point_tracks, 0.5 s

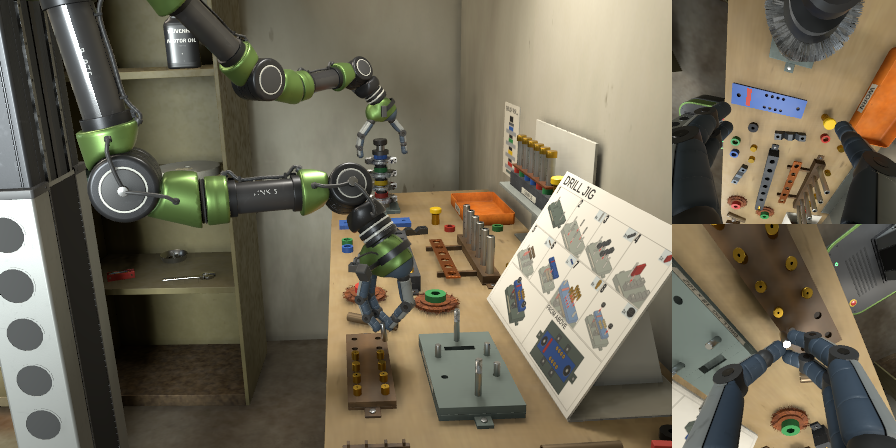R 85 165 1051, 2 95 30, -88 -12 46, 0, tips 0 -7 145, 12 12 148, -12 5 145. L 135 -214 1805, 5 96 29, 99 -9 13, 115, tips 0 67 146, 12 -65 147, -12 -65 147. Base. Camera 531, -4 -96 -29
0: (385.3, 253.6, 1.015)
1: (390.4, 321.2, 1.046)
2: (379.6, 318.8, 1.056)
3: (0.000, -0.007, 0.145)
4: (0.012, 0.012, 0.148)
5: (-0.012, 0.005, 0.145)
10: (380.1, 108.0, 1.771)
11: (403.6, 148.0, 1.814)
12: (358.4, 151.2, 1.797)
13: (0.000, 0.067, 0.146)
14: (0.012, -0.065, 0.147)
15: (-0.012, -0.065, 0.147)
base: (0.000, 0.000, 0.000)

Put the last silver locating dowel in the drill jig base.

0: (428.5, 263.9, 0.932)
1: (440.9, 337.6, 0.957)
2: (428.7, 336.2, 0.967)
3: (0.000, -0.002, 0.143)
4: (0.012, 0.003, 0.144)
5: (-0.012, 0.004, 0.145)
10: (380.2, 108.1, 1.771)
11: (403.8, 148.0, 1.814)
12: (358.5, 151.3, 1.796)
14: (0.012, -0.066, 0.146)
15: (-0.012, -0.066, 0.146)
